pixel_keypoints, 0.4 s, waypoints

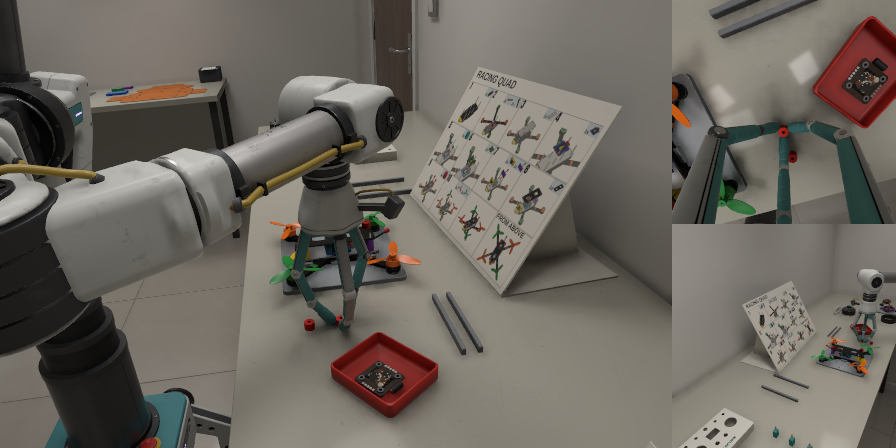R 6 131 701, 9 90 43, -67 37 -64, 13, tips 0 -14 199, 11 7 200, -11 6 200. Base. Camera 428, -8 -90 -42

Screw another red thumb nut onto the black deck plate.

R496525500508632494498642506t500507498i491494497m510495497 B500500500
